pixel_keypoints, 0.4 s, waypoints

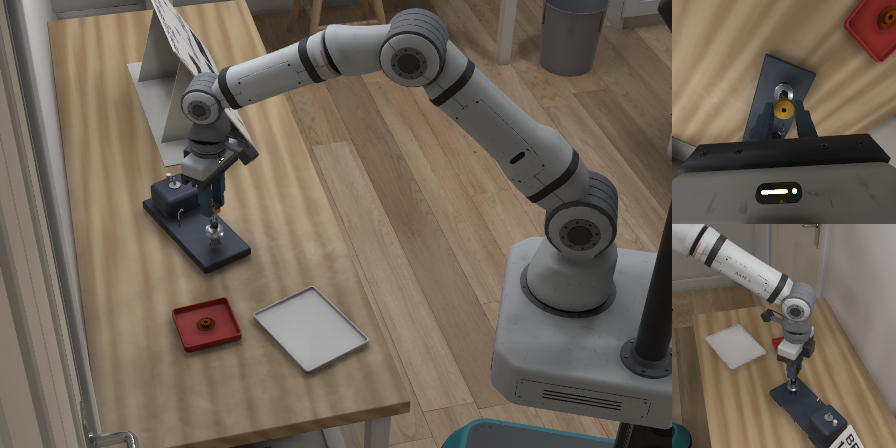R -221 -35 2008, -2 78 63, -48 54 -69, 27. Camera 1356, 1 -78 -63

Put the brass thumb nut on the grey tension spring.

R373391501382464499371480503
